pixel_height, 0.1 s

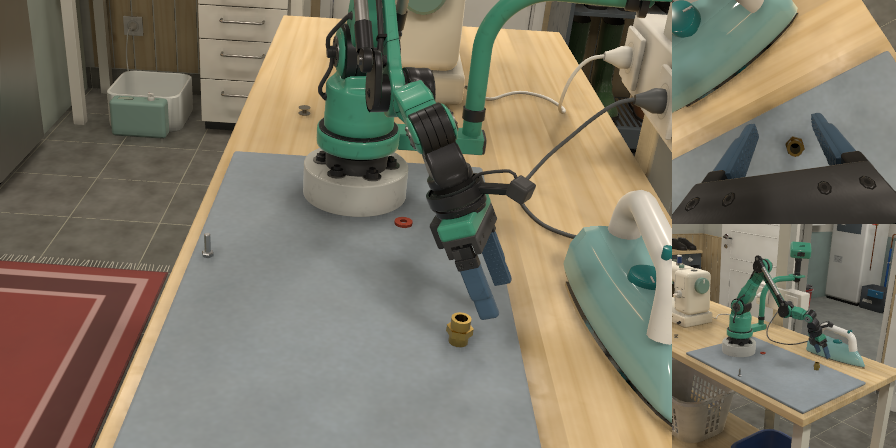R 181 467 729, 42 89 -16, -35 0 -94, 58. Camera 535, 2 48 88, 100 -5 0

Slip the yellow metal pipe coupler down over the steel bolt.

R487288068500499500500
